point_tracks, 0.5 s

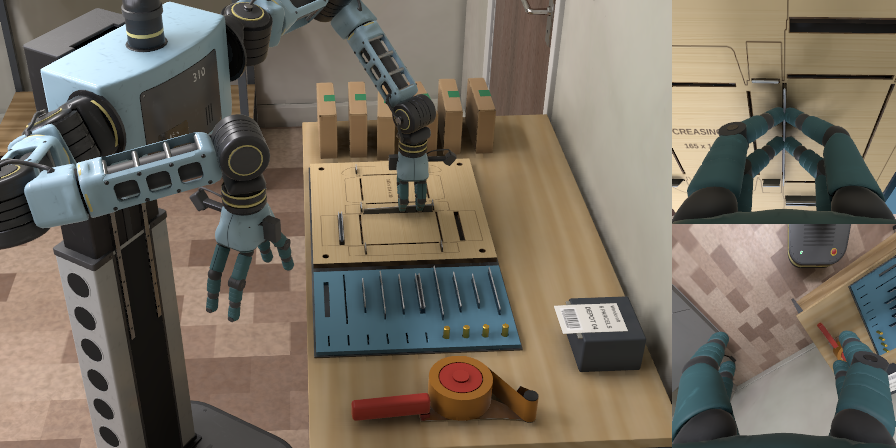R -120 82 1434, 1 82 57, 53 -49 69, 112, tips 19 -66 131, 19 66 131, -19 66 131, -19 -66 131. L 161 -42 2183, 1 82 58, 4 57 -82, 0, tips 19 6 130, 19 -6 131, -19 -6 131, -19 6 130. Base. Camera 2056, -2 -82 -57
0: (244.5, 210.9, 1.365)
1: (221.7, 306.8, 1.388)
2: (276.7, 257.1, 1.479)
3: (0.019, -0.066, 0.131)
4: (0.019, 0.066, 0.131)
5: (-0.019, 0.066, 0.131)
6: (-0.019, -0.066, 0.131)
10: (411.5, 155.5, 2.114)
11: (410.2, 205.9, 2.174)
12: (409.3, 200.7, 2.191)
13: (0.019, 0.006, 0.130)
14: (0.019, -0.006, 0.131)
15: (-0.019, -0.006, 0.131)
16: (-0.019, 0.006, 0.130)
base: (0.000, 0.000, 0.000)

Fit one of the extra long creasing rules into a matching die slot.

0: (244.4, 211.0, 1.365)
1: (221.6, 306.9, 1.388)
2: (276.7, 257.1, 1.479)
10: (411.3, 157.6, 2.116)
11: (410.0, 207.9, 2.177)
12: (409.1, 202.7, 2.193)
13: (0.018, 0.003, 0.129)
14: (0.019, 0.000, 0.127)
15: (-0.019, 0.000, 0.128)
16: (-0.019, 0.001, 0.127)
